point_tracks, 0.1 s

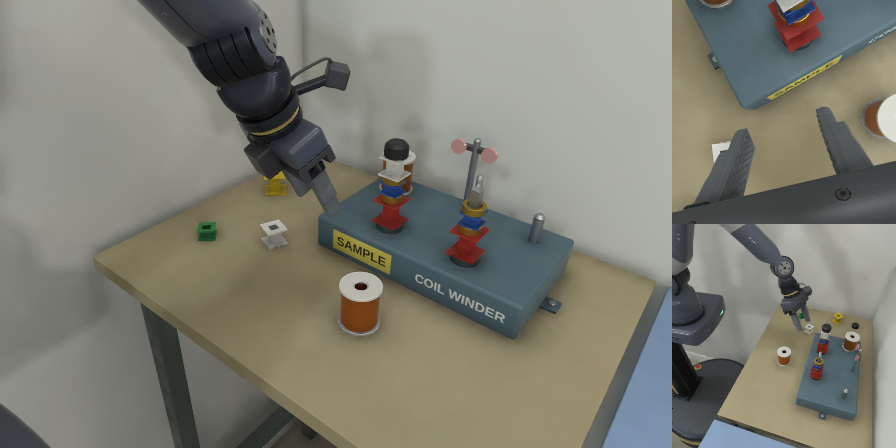R -26 -36 664, 33 62 71, 61 43 -66, 55. Camera 451, 2 -84 -54
0: (275.9, 122.9, 0.578)
1: (298.2, 183.3, 0.688)
2: (332.9, 206.6, 0.639)

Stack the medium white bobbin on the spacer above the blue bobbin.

0: (244.8, 127.1, 0.609)
1: (273.8, 185.0, 0.718)
2: (301.7, 208.5, 0.666)
